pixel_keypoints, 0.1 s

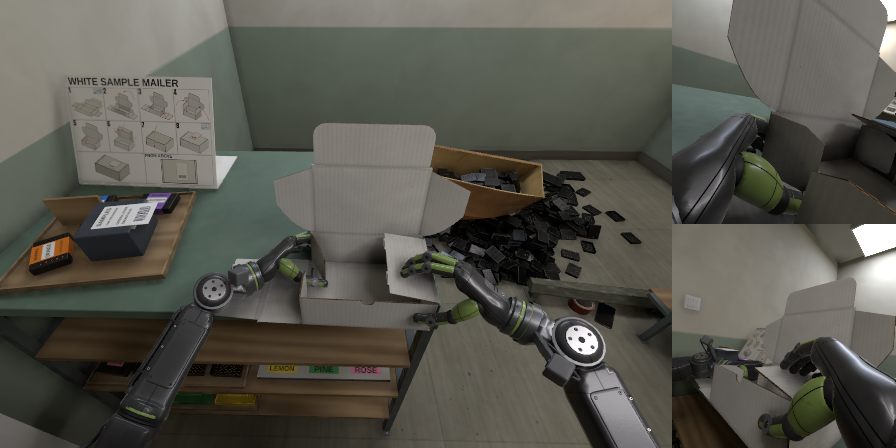R 135 120 505, -86 24 46, -28 -96 -2, 64, tips 20 9 125, 21 86 125, 4 89 125, -12 93 122, -28 89 109. L -29 84 637, 90 29 33, -13 90 -42, 80, tips 30 -1 125, 19 -98 125, 4 -95 125, -12 -91 122, -27 -91 108. Base. Head 1 42. Camera 1358, 0 -74 -67

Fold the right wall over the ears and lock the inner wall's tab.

R651583499586644504568570511t496498500i500501500m500501500r500499500l500499500 L434539501483597504491525504t485505500i502502500m500500500r500499500l500498499 B500500500
